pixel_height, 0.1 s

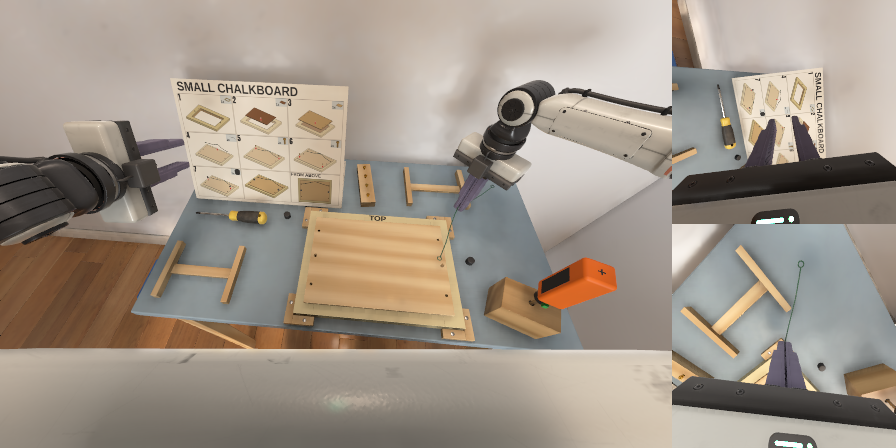R 315 497 383, 0 100 -4, 60 -3 -80, 1. L -295 318 362, 1 52 85, 1 -85 52, 30. Base. Head 0 57. Camera 570, 0 84 55, 100 0 0

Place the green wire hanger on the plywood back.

R444205077500534499499 L176154251 B500500500
